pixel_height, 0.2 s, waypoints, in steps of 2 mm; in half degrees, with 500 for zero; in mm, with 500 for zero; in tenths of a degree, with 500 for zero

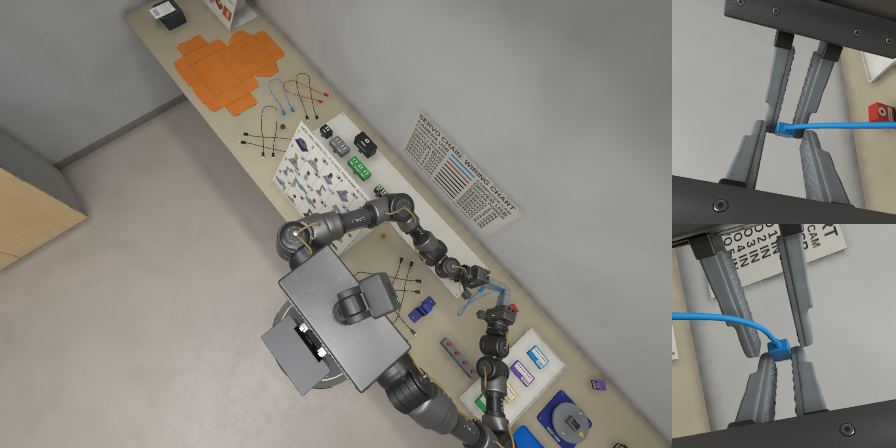R 704 1255 181, 39 10 91, 14 -99 5, 15. L 682 1252 197, 94 12 -30, -14 99 -5, 31. Base. Camera 2284, 6 94 32, 100 -6 0

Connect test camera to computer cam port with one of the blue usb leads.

R504291515500500500485 L498286516500500500469 B500500500
